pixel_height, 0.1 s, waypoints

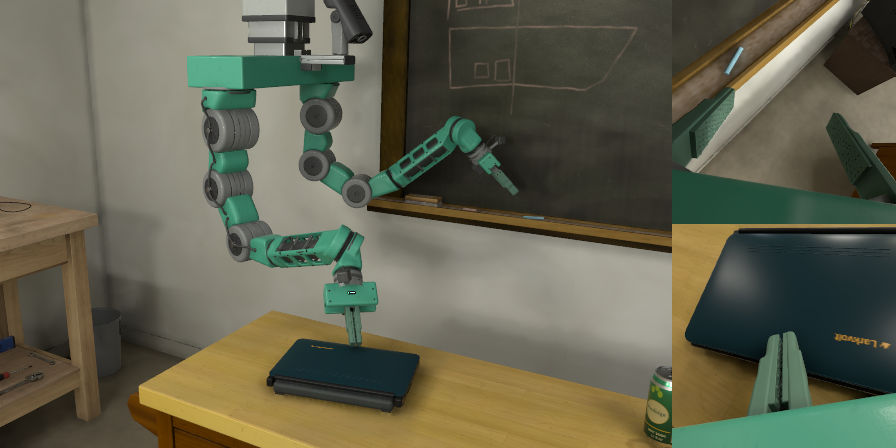R 46 594 1254, 10 68 -73, -99 0 -14, 2. L 551 419 2065, 69 72 1, 1 0 -100, 104. Base. Camera 634, 0 26 97, 100 -1 0

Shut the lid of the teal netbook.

R355348036500500500504 L508186214501501500500 B500501500
